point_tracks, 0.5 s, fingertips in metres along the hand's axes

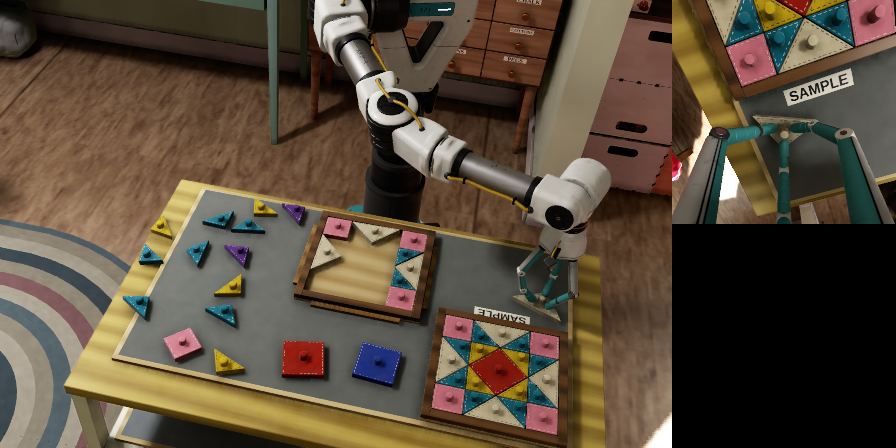R 405 145 1528, -5 72 69, -48 -62 61, 22, tips 0 -18 199, 15 9 199, -15 8 199. Base. Camera 1992, 5 -72 -69
0: (556.9, 254.4, 1.445)
1: (548.9, 304.3, 1.515)
2: (534.9, 289.7, 1.540)
3 thumb: (0.000, -0.018, 0.199)
4 index: (0.015, 0.009, 0.199)
5 middle: (-0.015, 0.008, 0.199)
base: (0.000, 0.000, 0.000)

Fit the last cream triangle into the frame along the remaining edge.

0: (556.8, 255.0, 1.445)
1: (544.9, 300.9, 1.522)
2: (538.3, 293.9, 1.534)
3 thumb: (0.000, -0.003, 0.196)
4 index: (-0.001, 0.000, 0.195)
5 middle: (0.001, -0.001, 0.195)
